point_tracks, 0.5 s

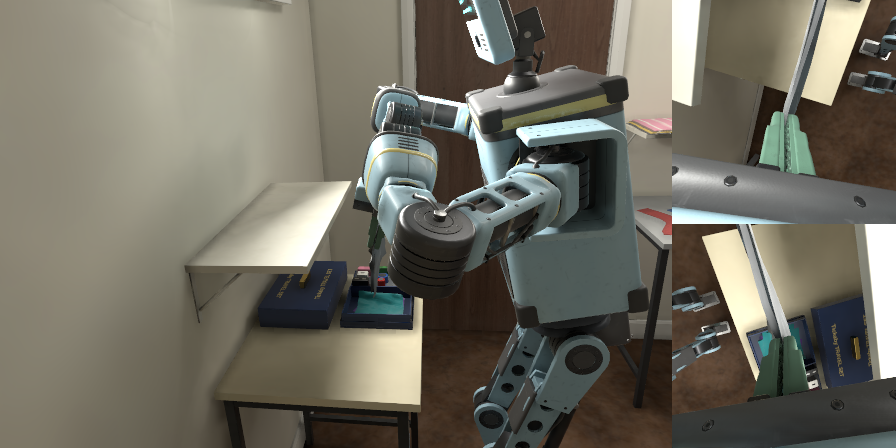R 112 -43 1176, -20 95 25, -96 -24 13, 2. L 77 35 978, -16 85 50, 97 22 -6, 2. Base. Camera 751, -8 -93 -35
0: (393.4, 156.1, 1.146)
1: (386.4, 206.3, 1.175)
2: (377.4, 204.2, 1.178)
10: (386.3, 187.0, 0.917)
11: (379.2, 241.6, 0.977)
12: (368.2, 239.1, 0.978)
base: (0.000, 0.000, 0.000)

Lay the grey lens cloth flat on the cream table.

0: (396.6, 198.4, 1.184)
1: (389.7, 246.1, 1.212)
2: (380.2, 243.6, 1.216)
10: (390.6, 238.5, 0.954)
11: (382.9, 288.1, 1.014)
12: (371.6, 285.3, 1.016)
